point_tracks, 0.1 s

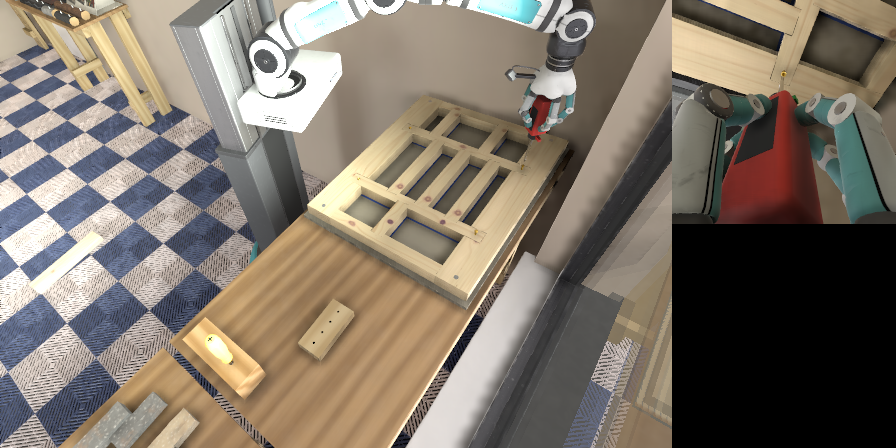R 535 -275 1019, 11 63 77, 95 -29 10, 39, tips 0 -31 147, 23 -5 145, 11 22 146, -20 19 146, -28 -13 147. Base. Camera 900, -11 -63 -77
0: (553.6, 76.1, 0.927)
1: (528.7, 121.1, 1.016)
2: (549.0, 115.2, 1.022)
3: (0.000, -0.031, 0.147)
4: (0.023, -0.005, 0.145)
5: (0.011, 0.022, 0.146)
6: (-0.020, 0.019, 0.146)
7: (-0.028, -0.013, 0.147)
base: (0.000, 0.000, 0.000)

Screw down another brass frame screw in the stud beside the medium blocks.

0: (553.0, 77.8, 0.930)
1: (530.8, 121.8, 1.020)
2: (546.0, 117.4, 1.025)
3: (0.000, -0.002, 0.131)
4: (-0.006, -0.006, 0.128)
5: (0.005, 0.000, 0.135)
6: (-0.009, -0.005, 0.132)
7: (0.007, -0.004, 0.126)
